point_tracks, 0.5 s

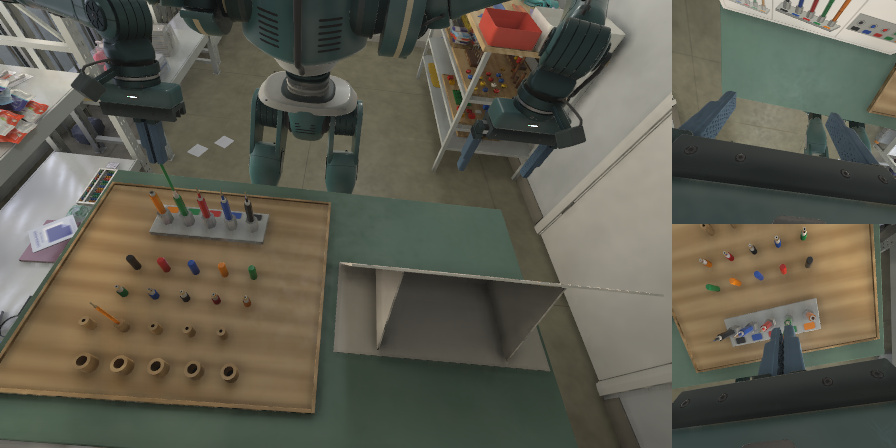R -316 -121 556, -10 79 60, -99 -9 -4, 3. L 293 -106 580, -9 59 80, -99 -10 -3, 110. Base. Camera 1420, 9 -59 -80
0: (137.4, 82.5, 0.484)
1: (163.1, 155.2, 0.556)
2: (149.6, 153.8, 0.556)
10: (532.4, 107.7, 0.483)
11: (459.3, 161.4, 0.578)
12: (528.3, 169.1, 0.582)
base: (0.000, 0.000, 0.000)

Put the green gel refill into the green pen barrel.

0: (139.3, 86.8, 0.490)
1: (163.6, 158.1, 0.562)
2: (152.0, 157.0, 0.561)
